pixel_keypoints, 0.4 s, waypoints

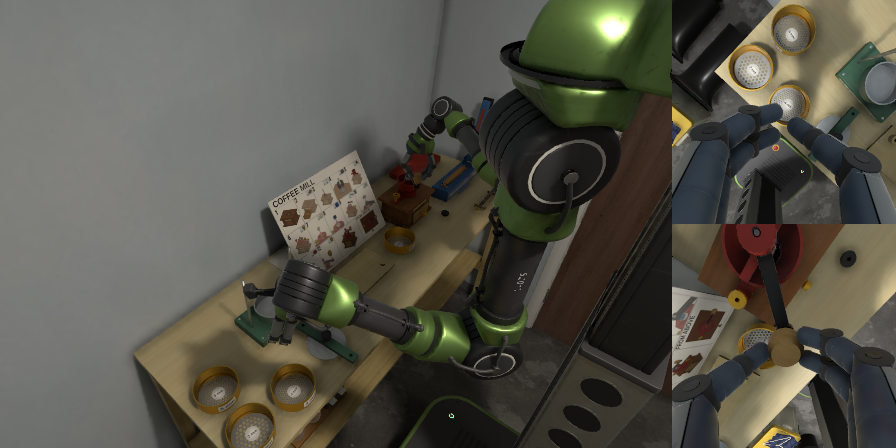R 276 -168 1390, 4 78 63, 100 -3 -3, 23, tips 0 -20 144, 12 19 146, -12 20 146. L -113 210 813, -28 72 64, 1 -66 75, 4, tips 0 12 146, 12 -10 147, -12 -10 146. Base. Camera 1765, -1 -78 -62

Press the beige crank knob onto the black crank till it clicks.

R583377500576425500584425500t500522491i500481492m500481492 L455602500443649500442664500t500501501i500499500m500500500 B500500500
